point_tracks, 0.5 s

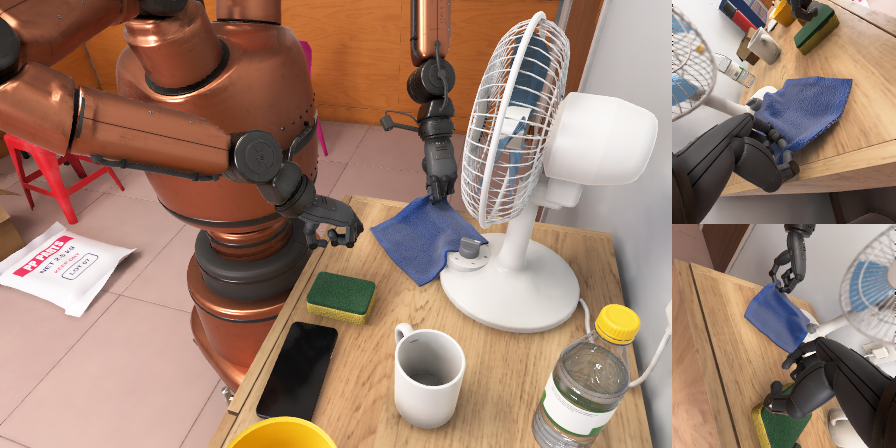R -1 37 722, 6 78 62, 99 -14 9, 12, tips 14 22 90, 15 56 92, 5 36 62, -8 34 55. L 184 -45 849, 7 78 63, -12 -62 78, 0, tips 15 -31 90, 16 -44 91, 5 -38 53, -8 -36 47. Camera 543, -6 -78 -63
0: (329.4, 183.6, 0.647)
1: (324.5, 247.5, 0.720)
2: (343.9, 244.6, 0.723)
3: (0.014, 0.022, 0.090)
4: (0.015, 0.056, 0.092)
5: (0.005, 0.036, 0.062)
6: (-0.008, 0.034, 0.055)
10: (437.1, 143.0, 0.773)
11: (430.7, 196.4, 0.856)
12: (433.8, 202.5, 0.841)
13: (0.015, -0.031, 0.090)
14: (0.016, -0.044, 0.091)
15: (0.005, -0.038, 0.053)
16: (-0.008, -0.036, 0.047)

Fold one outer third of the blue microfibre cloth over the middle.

0: (329.3, 183.5, 0.647)
1: (324.5, 247.4, 0.720)
2: (343.8, 244.5, 0.723)
4: (0.014, 0.056, 0.091)
10: (435.7, 141.1, 0.778)
11: (429.5, 194.3, 0.861)
12: (432.5, 200.3, 0.846)
13: (0.017, -0.048, 0.080)
14: (0.019, -0.029, 0.080)
15: (0.005, -0.038, 0.052)
